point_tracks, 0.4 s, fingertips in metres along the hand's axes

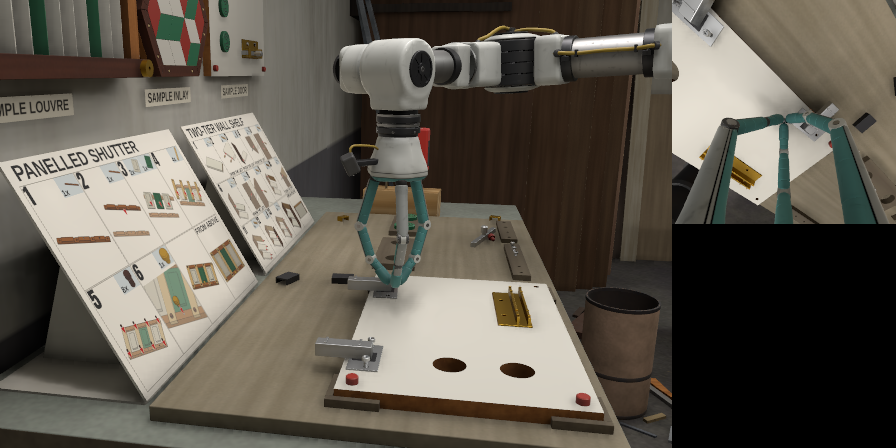R 84 77 913, 0 97 23, -8 -23 97, 5, tips 0 -7 200, 8 5 199, -8 4 199. Base. Camera 360, 1 -97 -23
0: (395.6, 194.1, 0.886)
1: (395.0, 279.1, 0.901)
2: (392.1, 273.8, 0.925)
3 thumb: (0.000, -0.007, 0.200)
4 index: (0.008, 0.005, 0.199)
5 middle: (-0.008, 0.004, 0.199)
base: (0.000, 0.000, 0.000)

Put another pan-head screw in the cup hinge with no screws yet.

0: (415.4, 189.4, 0.906)
1: (413.7, 272.4, 0.923)
2: (410.9, 268.0, 0.944)
3 thumb: (0.000, -0.005, 0.199)
4 index: (0.006, 0.004, 0.199)
5 middle: (-0.006, 0.003, 0.198)
